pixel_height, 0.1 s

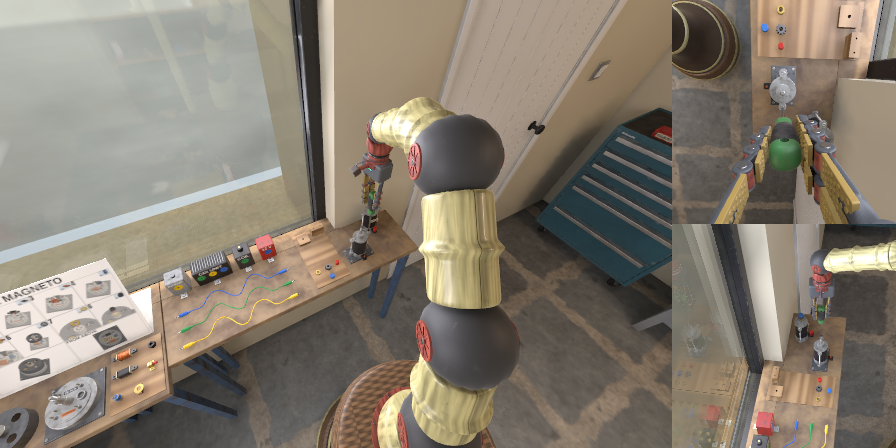R 126 657 662, 0 100 0, -53 0 85, 31. Camera 952, 0 76 65, 100 0 0

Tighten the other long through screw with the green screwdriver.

R371200295499440500487
